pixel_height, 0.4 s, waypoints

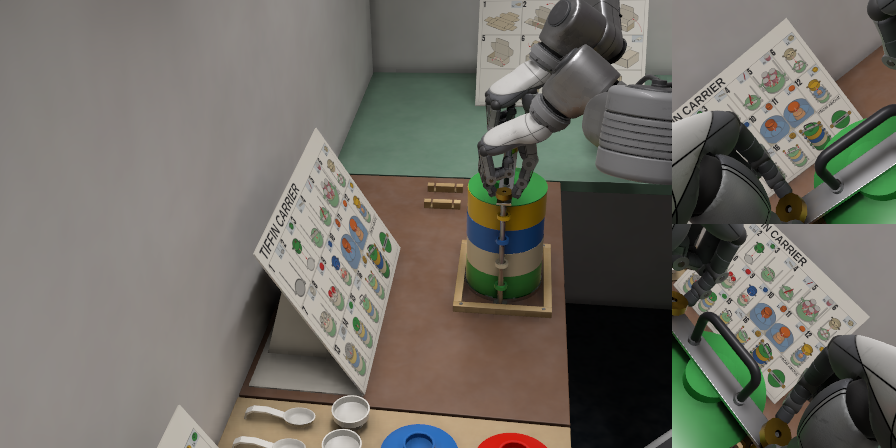R 263 708 1373, 0 100 0, -99 0 -12, 10, tips 15 32 134, 17 68 135, 7 47 72, -10 44 64. L 226 708 1212, 0 100 -1, 97 0 -24, 10, tips 16 -32 134, 17 -69 135, 7 -48 71, -11 -44 62. Base. Camera 950, -4 53 85, 100 7 0

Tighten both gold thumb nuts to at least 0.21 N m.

R509143241500598500490t501523492i504477491m500501495r499502497 L504190241501598499490t501477492i504524491m500499497r500498498 B500500500
